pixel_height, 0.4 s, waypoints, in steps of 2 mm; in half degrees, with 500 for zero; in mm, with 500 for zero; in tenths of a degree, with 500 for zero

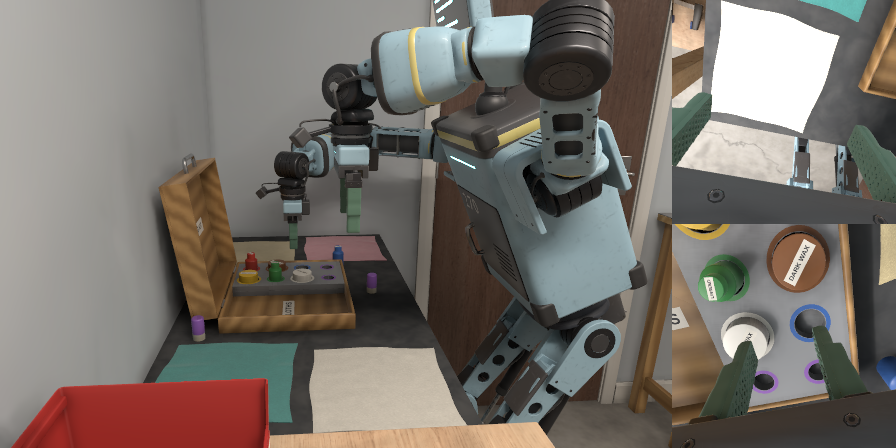R -114 408 1229, 0 100 0, -7 0 100, 46. L 23 211 778, 0 100 0, -7 0 100, 110. Base. Camera 1332, 0 28 96, 100 0 0

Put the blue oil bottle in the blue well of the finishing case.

R319232462500500499500 L348214561 B500500500
